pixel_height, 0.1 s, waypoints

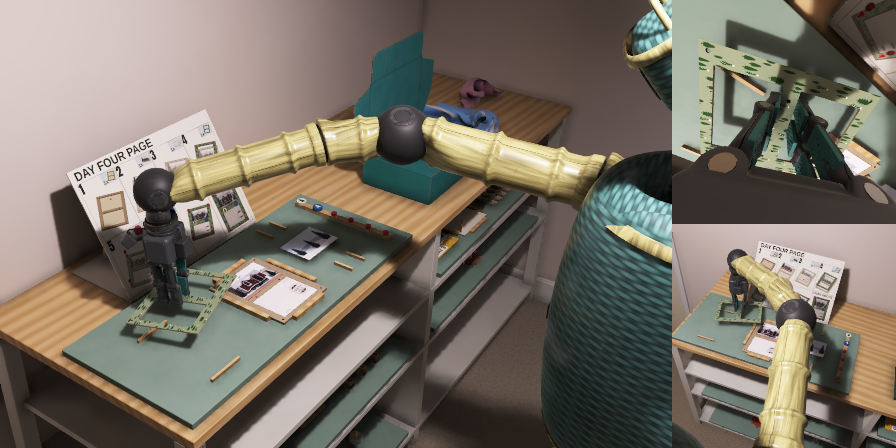R -303 972 1332, 6 100 -2, 27 0 96, 20. Camera 1044, 1 52 86, 100 -3 0

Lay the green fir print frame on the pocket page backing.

R189286073499475501492
